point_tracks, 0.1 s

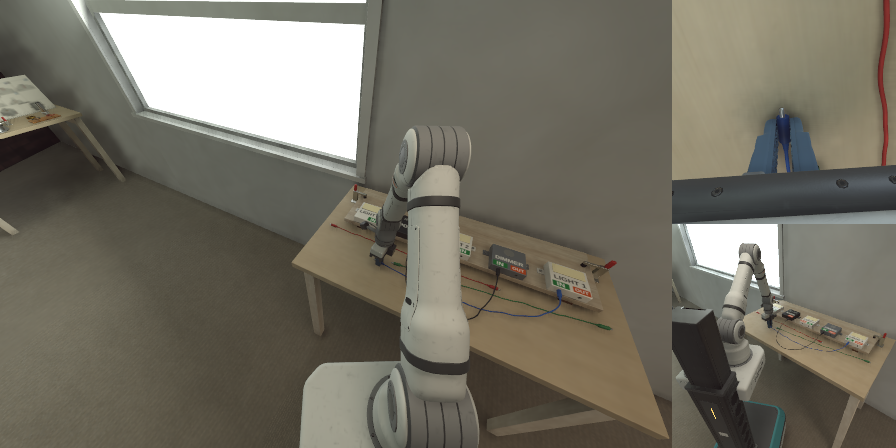R 170 145 905, 0 71 71, 57 -58 58, 11. Base. Camera 1551, 0 -71 -70
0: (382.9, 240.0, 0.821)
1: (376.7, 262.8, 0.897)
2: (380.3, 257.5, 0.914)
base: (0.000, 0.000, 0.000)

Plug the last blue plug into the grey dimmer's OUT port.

0: (383.0, 239.4, 0.818)
1: (377.4, 261.5, 0.897)
2: (379.8, 257.9, 0.909)
